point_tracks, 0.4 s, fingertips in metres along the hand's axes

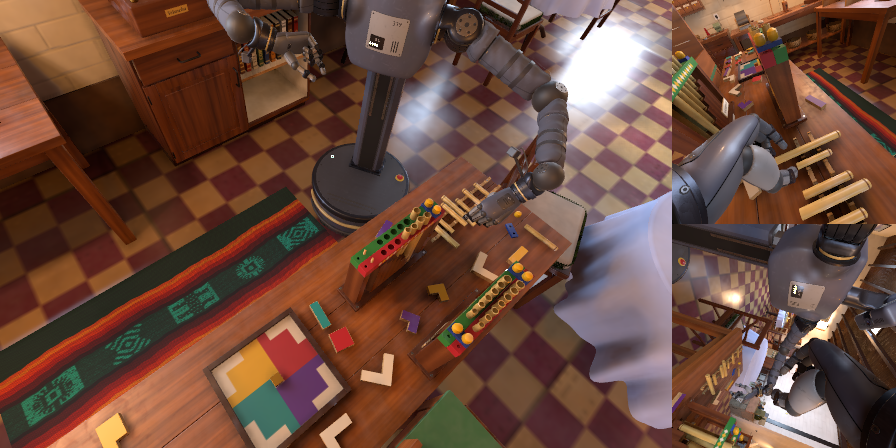R -52 -413 975, 65 75 12, 65 -63 43, 14, tips 15 27 124, 15 67 125, 6 43 74, -10 40 66, -21 39 60. L 404 -33 1060, -30 26 92, 77 -50 39, 18, tips 15 -24 124, 15 -70 125, 7 -44 74, -10 -40 66, -21 -39 59. Base. Camera 1730, 8 -53 -84
0: (286.9, 37.3, 0.961)
1: (312.0, 75.4, 0.968)
2: (320.2, 69.8, 0.982)
3 thumb: (0.015, 0.027, 0.124)
4 index: (0.015, 0.067, 0.125)
5 middle: (0.006, 0.043, 0.074)
6 ring: (-0.010, 0.040, 0.066)
7 little: (-0.021, 0.039, 0.060)
10: (499.2, 198.9, 0.950)
11: (474.2, 208.7, 1.068)
12: (466.2, 215.0, 1.053)
13 thumb: (0.015, -0.024, 0.124)
14 index: (0.015, -0.070, 0.125)
15 middle: (0.007, -0.044, 0.074)
16 ring: (-0.010, -0.040, 0.066)
17 little: (-0.021, -0.039, 0.059)
base: (0.000, 0.000, 0.000)

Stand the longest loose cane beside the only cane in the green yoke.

0: (286.8, 37.3, 0.961)
1: (311.9, 75.3, 0.968)
2: (320.2, 69.8, 0.982)
3 thumb: (0.015, 0.026, 0.124)
5 middle: (0.006, 0.044, 0.074)
7 little: (-0.021, 0.039, 0.059)
10: (490.3, 226.9, 0.967)
11: (465.0, 231.3, 1.084)
12: (457.1, 238.0, 1.069)
15 middle: (0.006, -0.044, 0.074)
17 little: (-0.021, -0.040, 0.059)
